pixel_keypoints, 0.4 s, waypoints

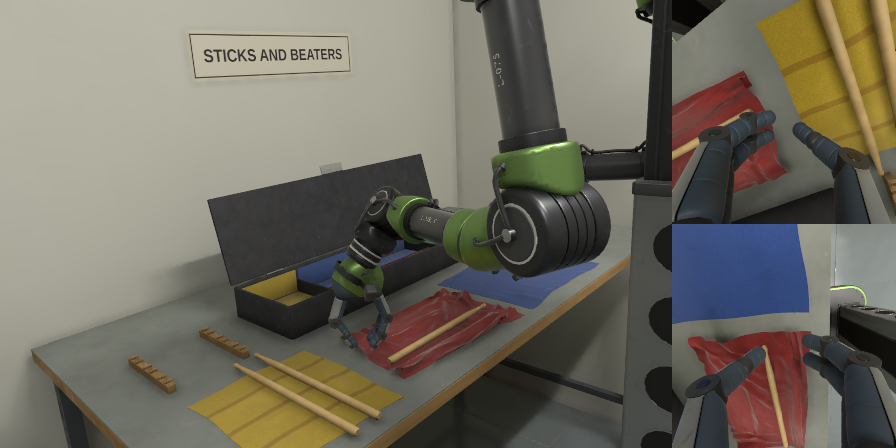R 375 100 1172, 8 97 24, 66 12 -74, 39, tips 0 -29 145, 12 28 147, -12 28 147. L 47 206 965, 8 97 24, -98 12 -13, 19, tips 0 18 145, 12 -18 146, -12 -18 146. Base. Camera 1295, -8 -97 -24

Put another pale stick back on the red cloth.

R668487500656563502682570498t500500500i500500500m500500501 L481601452477705442497691464t500500500i500500500m500500500 B500500500
